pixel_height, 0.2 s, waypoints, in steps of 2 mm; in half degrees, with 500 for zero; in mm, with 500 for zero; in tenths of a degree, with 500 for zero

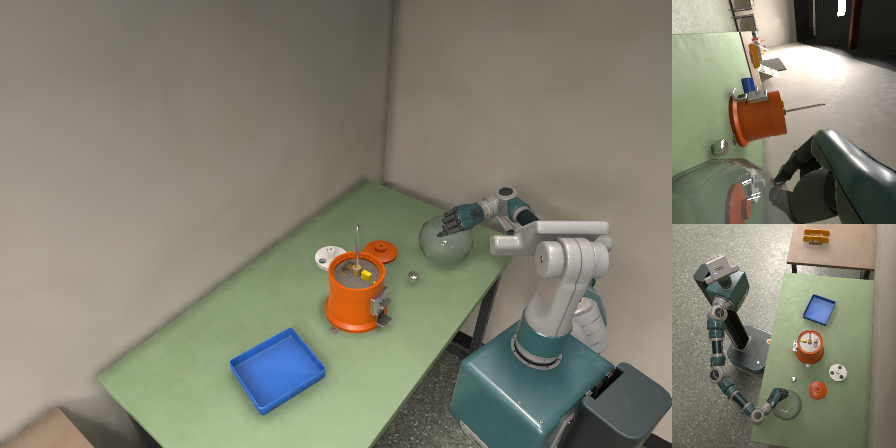R 318 935 1154, -76 62 17, -52 -44 -73, 0, tips 17 38 124, 18 52 124, 6 45 63, -10 43 56, -22 42 51. Base. Camera 1910, -1 61 79, 100 1 0

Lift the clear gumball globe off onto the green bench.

R440233486500500500500t499498500i499501500m500500500r499500500l501499501 B500500500
